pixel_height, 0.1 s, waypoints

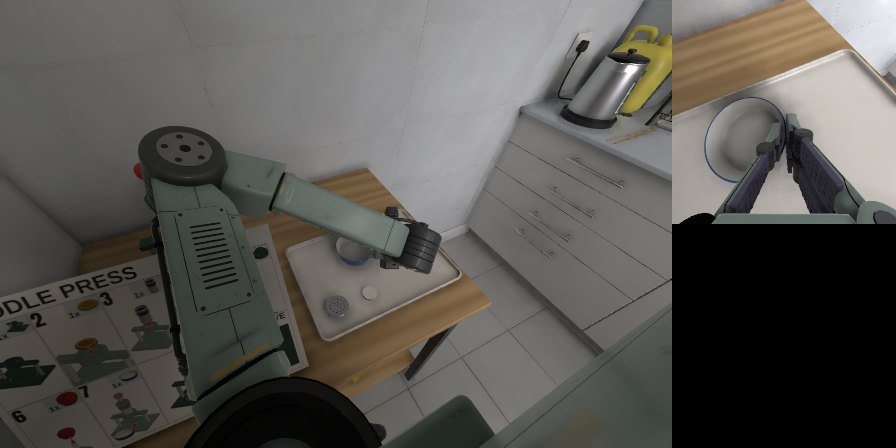R 100 539 431, -14 76 64, 99 13 7, 4. Base. Head -26 47. Camera 575, 0 73 69, 100 0 0

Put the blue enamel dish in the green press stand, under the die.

R373243040499500499496 B500500500 E501500
